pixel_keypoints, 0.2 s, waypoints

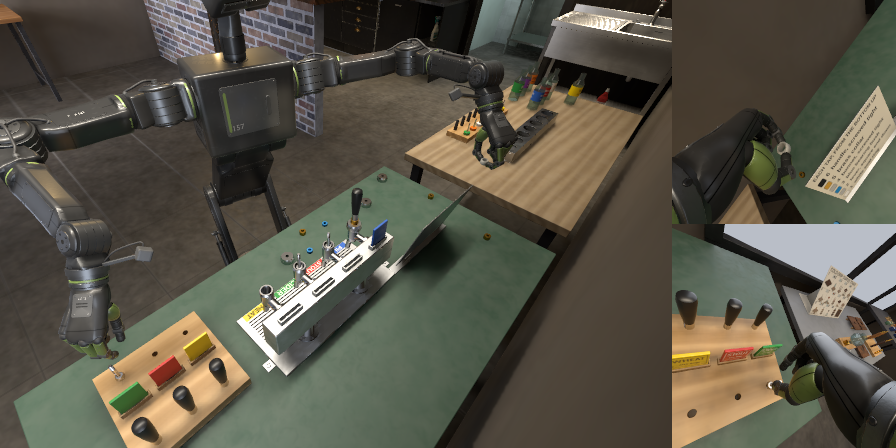R -434 239 663, -2 73 69, 7 69 -72, 8, tips 15 30 124, 15 63 125, 6 44 74, -10 40 66, -21 39 60. L 396 -158 898, -3 73 69, -40 -64 66, 6, tips 18 -32 106, 18 -61 108, 6 -45 62, -10 -42 56, -22 -42 51. Base. Camera 1590, 3 -73 -69

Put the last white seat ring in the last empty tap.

R234642486270678491261704484t500499500i500501500m500500500r500500500l500500500 L650356473633417472636422477t500496498i501507497m500501501r500500500l501500500 B500500500
